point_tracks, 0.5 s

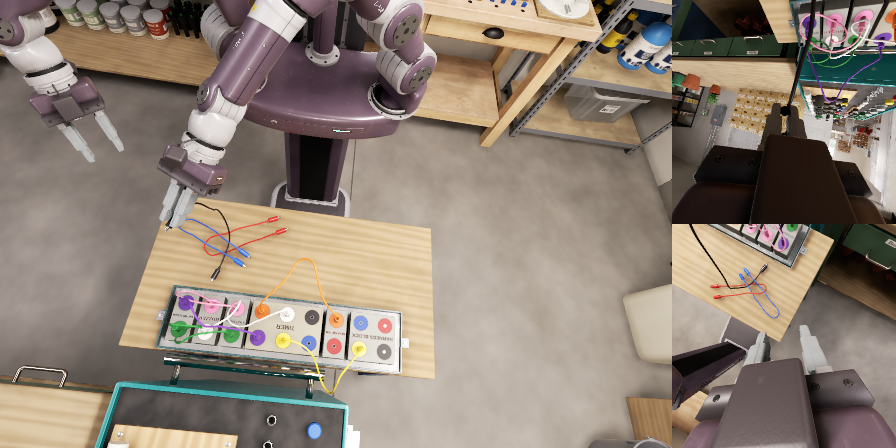R -458 -148 659, 16 72 68, -84 46 -29, 44. L -293 -13 603, -49 83 27, 85 52 -6, 11. Base. Camera 873, 11 -41 -90
0: (58.8, 87.5, 0.578)
1: (119.3, 141.6, 0.668)
2: (85.2, 154.4, 0.650)
10: (197.6, 156.9, 0.571)
11: (179.6, 220.3, 0.602)
12: (165.2, 211.3, 0.604)
base: (0.000, 0.000, 0.000)

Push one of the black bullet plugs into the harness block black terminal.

0: (86.2, 113.7, 0.627)
1: (147.3, 158.6, 0.690)
2: (118.6, 176.4, 0.673)
10: (202.6, 124.6, 0.482)
11: (161.4, 189.3, 0.511)
12: (150.2, 180.2, 0.507)
